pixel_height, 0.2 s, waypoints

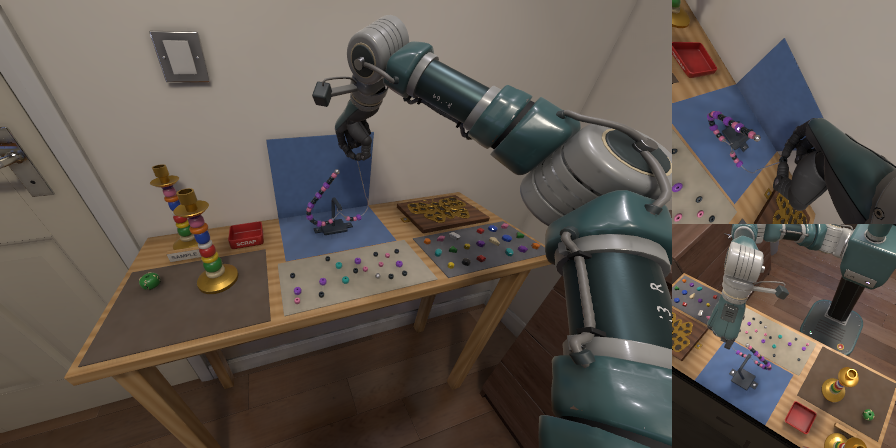R 50 185 541, 28 96 7, -52 9 85, 1, tips 17 35 106, 19 57 108, 6 44 65, -10 42 57, -22 41 52. Base. Head -18 33. Camera 401, 0 55 83, 100 0 0

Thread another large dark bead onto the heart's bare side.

R358162210500500500499t501503499i501497498m500500500r500500500l500500500 B500500500
